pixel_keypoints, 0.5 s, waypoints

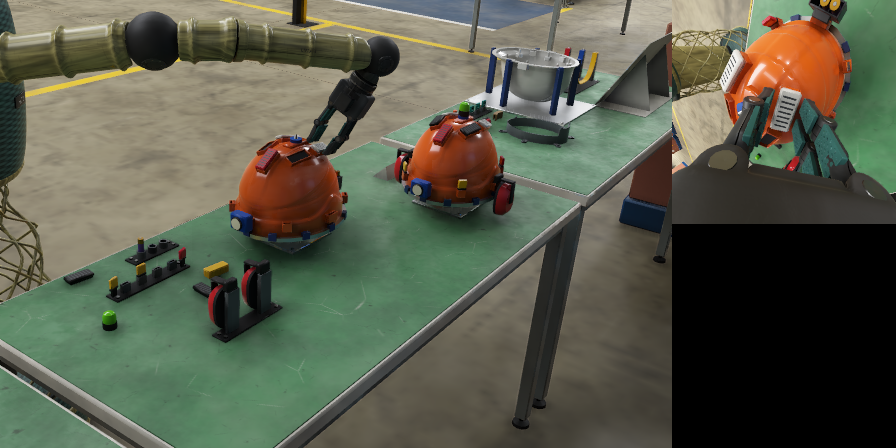R -27 -190 1863, -53 76 37, 76 62 -19, 36. Base. Camera 875, 5 -90 -43

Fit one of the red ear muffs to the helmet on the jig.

R512294471477350477497375468 B500500500
